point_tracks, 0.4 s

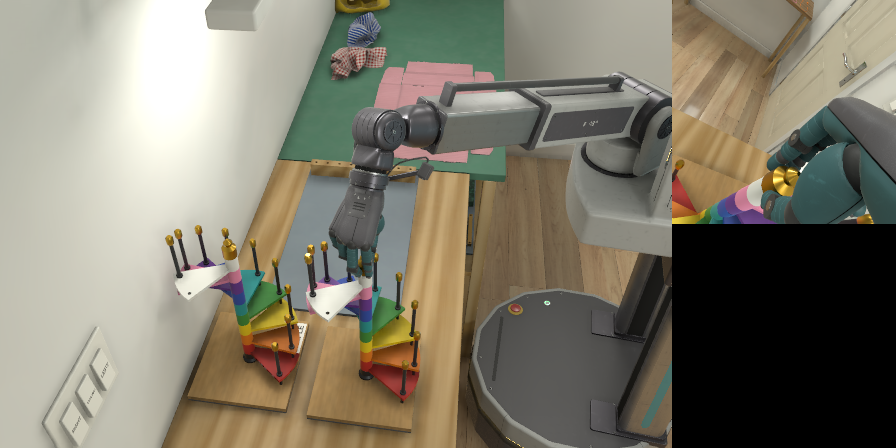R 51 70 1143, 5 74 67, -38 63 -68, 17, tips 14 29 122, 24 59 122, 6 63 123, -8 29 71, -16 30 61. Base. Camera 1966, -4 -74 -67
0: (363.4, 210.9, 1.063)
1: (368.8, 257.0, 1.156)
2: (361.2, 271.8, 1.131)
3: (0.014, 0.029, 0.122)
4: (0.024, 0.059, 0.122)
5: (0.006, 0.063, 0.123)
6: (-0.008, 0.029, 0.071)
7: (-0.016, 0.030, 0.061)
base: (0.000, 0.000, 0.000)

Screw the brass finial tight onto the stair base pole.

0: (363.0, 210.9, 1.062)
1: (370.2, 262.5, 1.145)
2: (358.1, 266.5, 1.139)
3: (0.016, 0.042, 0.118)
4: (0.023, 0.055, 0.121)
5: (0.006, 0.056, 0.121)
6: (-0.008, 0.028, 0.065)
7: (-0.016, 0.030, 0.059)
